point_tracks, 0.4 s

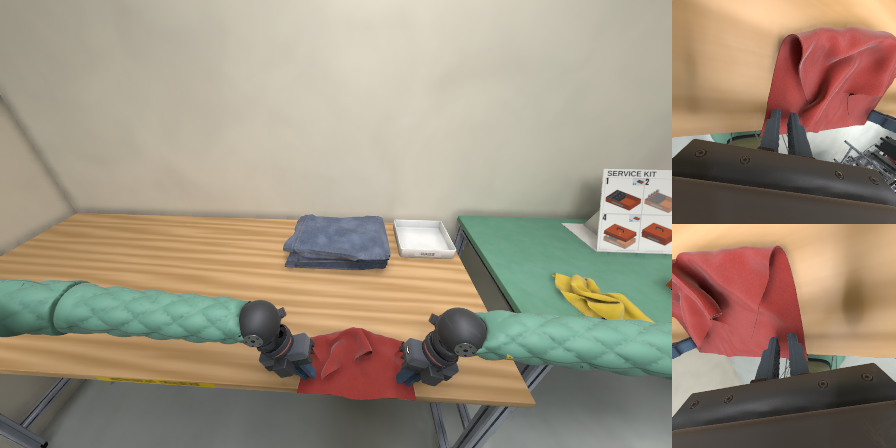R 163 365 602, -38 76 53, 92 35 16, 13. L -68 358 613, 42 77 48, 90 -32 -28, 12. Base. Head 3 33. Camera 1455, 0 -84 -55
0: (433.6, 352.9, 0.539)
1: (397.8, 375.9, 0.600)
2: (410.1, 379.4, 0.605)
10: (280.4, 345.3, 0.555)
11: (312.6, 371.0, 0.608)
12: (301.1, 373.1, 0.617)
base: (0.000, 0.000, 0.000)
head: (0.052, 0.574)

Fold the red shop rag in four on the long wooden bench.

0: (435.5, 360.6, 0.528)
1: (398.8, 383.5, 0.588)
2: (411.6, 387.1, 0.594)
10: (279.0, 353.0, 0.545)
11: (311.9, 378.6, 0.598)
12: (299.9, 380.8, 0.607)
